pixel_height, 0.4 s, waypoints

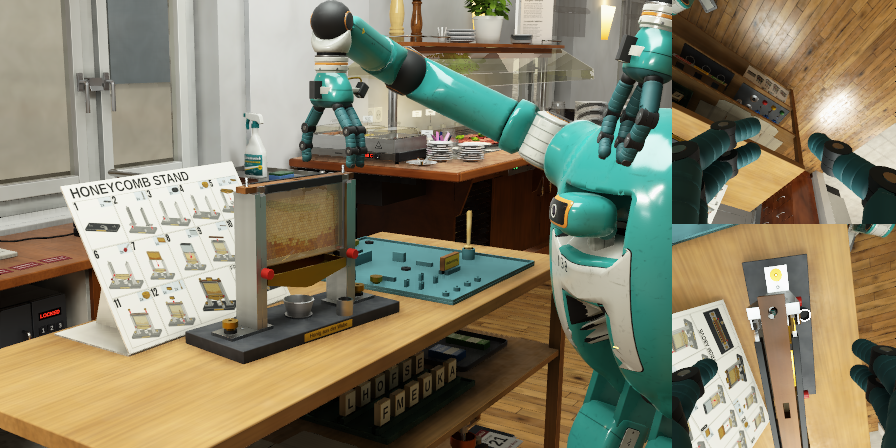R -10 178 1540, -1 100 -2, 68 -1 -73, 110, tips 0 -64 146, 12 63 147, -12 63 147. L 350 115 1057, -27 96 -2, -3 -3 -100, 38, tips 0 28 146, 12 -27 146, -12 -27 147. Base. Camera 480, 0 19 98, 100 0 0

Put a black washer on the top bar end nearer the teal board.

R367165275501513499475t500510500i500482500m500482500 L621149365500500500501t500500500i500500500m500500500
